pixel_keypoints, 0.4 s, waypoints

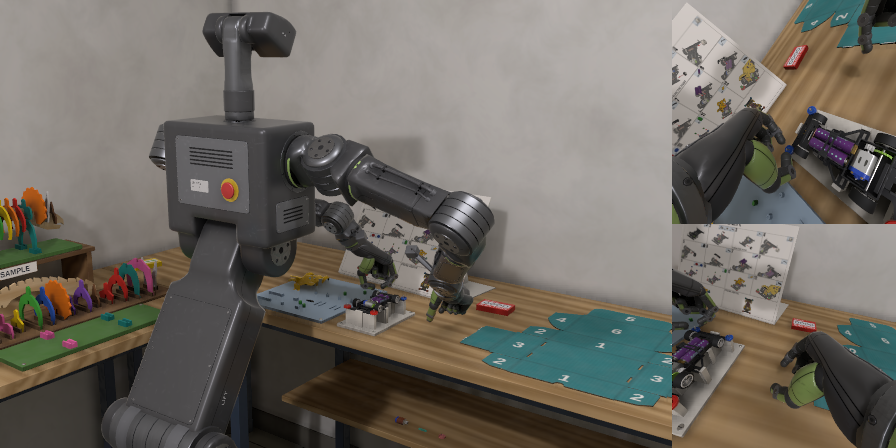R 235 207 1792, -27 73 62, 67 -32 67, 17, tips 15 24 124, 15 70 125, 7 44 74, -10 40 66, -21 39 60. L 106 169 1962, 0 97 24, -92 9 -37, 7, tips 18 -31 106, 18 -61 108, 7 -44 64, -10 -42 57, -22 -42 52. Base. Camera 664, 0 -97 -23

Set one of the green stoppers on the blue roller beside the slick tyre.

R618578500593637499605625501t500500500i500500500m500499499r500500500l500500499 L532528542526595541537592542t500501500i500498500m500500507r500501504l500501504 B500500500
